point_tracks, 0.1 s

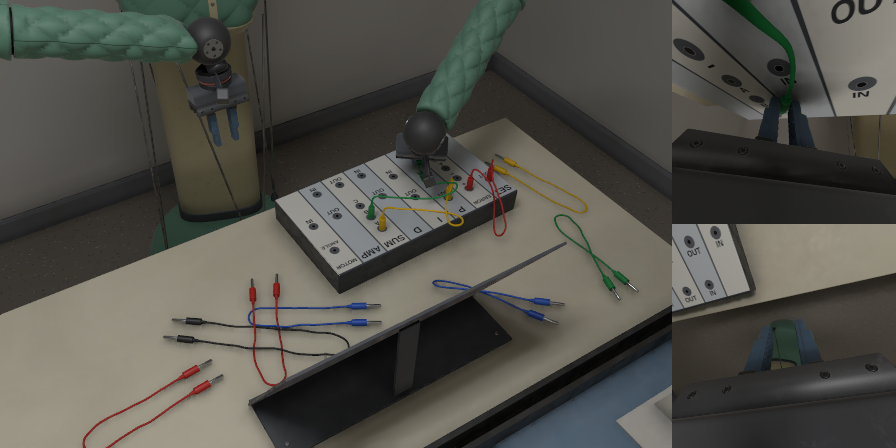R -227 -180 1487, 7 79 61, -85 37 -37, 29. L 195 -154 1681, 7 16 99, -99 -7 8, 12. Camera 1938, 0 -72 -70
0: (214.6, 82.7, 1.414)
1: (235.3, 131.7, 1.496)
2: (213.8, 139.3, 1.478)
10: (421.3, 143.4, 1.563)
11: (411.7, 156.6, 1.682)
12: (425.7, 157.5, 1.680)

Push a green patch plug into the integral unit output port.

10: (421.9, 139.1, 1.554)
11: (414.9, 153.0, 1.673)
12: (423.5, 153.5, 1.671)
